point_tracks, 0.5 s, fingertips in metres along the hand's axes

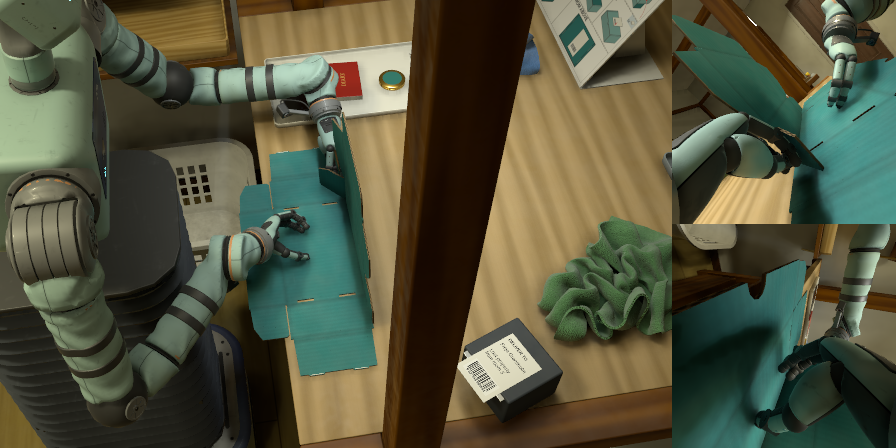R -63 33 1575, 77 29 57, -10 -83 55, 49, tips 12 8 104, 17 70 105, 3 70 105. L -3 -94 1657, 11 92 37, -32 -32 89, 0, tips 11 -46 102, 21 -38 101, 2 -45 106. Base. Camera 2082, -1 -61 -79
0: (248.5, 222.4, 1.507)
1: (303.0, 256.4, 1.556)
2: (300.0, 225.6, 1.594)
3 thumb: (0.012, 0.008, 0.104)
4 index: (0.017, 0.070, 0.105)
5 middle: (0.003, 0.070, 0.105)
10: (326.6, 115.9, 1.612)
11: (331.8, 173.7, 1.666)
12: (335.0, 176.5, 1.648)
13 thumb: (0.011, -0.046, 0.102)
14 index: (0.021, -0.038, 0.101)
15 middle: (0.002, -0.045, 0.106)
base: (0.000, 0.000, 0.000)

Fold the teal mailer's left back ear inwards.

0: (250.0, 224.6, 1.511)
1: (303.6, 255.6, 1.566)
2: (301.3, 231.7, 1.596)
3 thumb: (0.021, 0.013, 0.104)
4 index: (0.020, 0.068, 0.105)
5 middle: (0.004, 0.071, 0.106)
10: (301.5, 139.8, 1.572)
11: (324.1, 192.9, 1.630)
12: (325.7, 196.5, 1.612)
13 thumb: (0.006, -0.042, 0.103)
14 index: (0.022, -0.038, 0.101)
15 middle: (0.003, -0.045, 0.105)
